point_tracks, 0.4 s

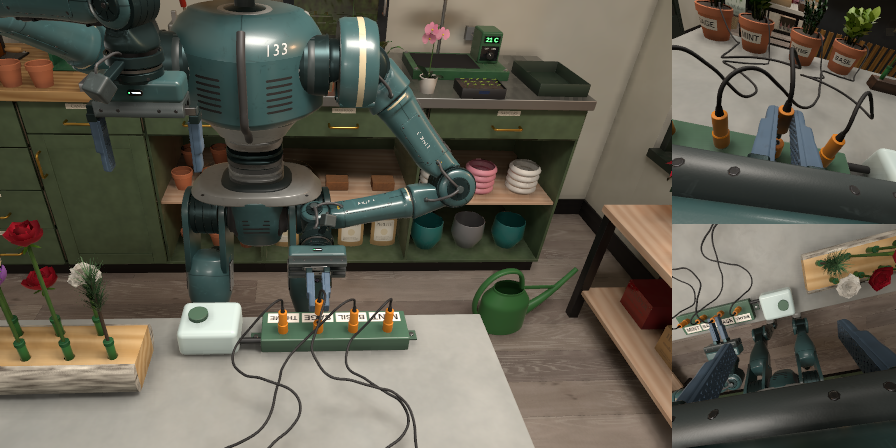R -252 -87 703, -4 83 56, -100 0 -7, 110. L -31 145 931, 6 75 -66, -100 0 -8, 14. Base. Camera 1562, 4 -83 -56
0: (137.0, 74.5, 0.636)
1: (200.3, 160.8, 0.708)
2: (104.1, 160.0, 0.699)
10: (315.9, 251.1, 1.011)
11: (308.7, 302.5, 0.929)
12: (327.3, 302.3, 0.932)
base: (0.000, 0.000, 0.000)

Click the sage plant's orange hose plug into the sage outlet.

0: (137.1, 74.5, 0.636)
1: (200.3, 160.8, 0.708)
2: (104.2, 160.0, 0.699)
10: (316.0, 252.8, 1.012)
11: (312.6, 304.2, 0.931)
12: (323.7, 304.1, 0.933)
